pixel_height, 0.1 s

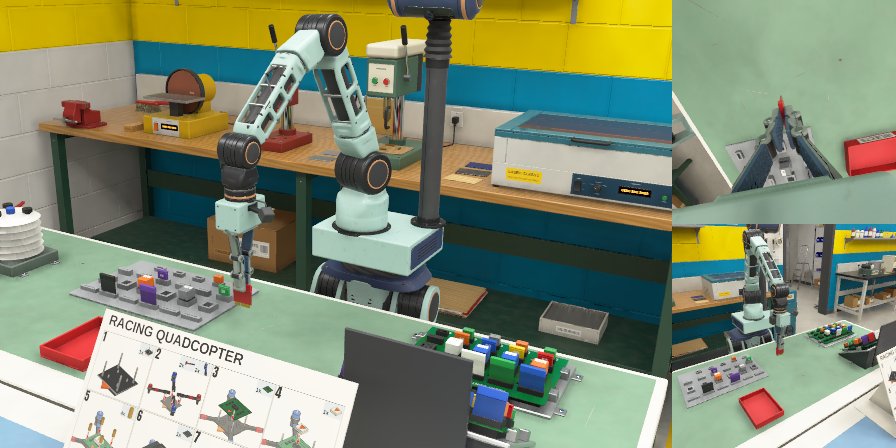R -187 619 1458, 0 100 1, -48 0 -88, 6. Base. Camera 744, 1 32 95, 100 -2 0

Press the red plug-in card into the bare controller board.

R263285124500500499494 B500500500
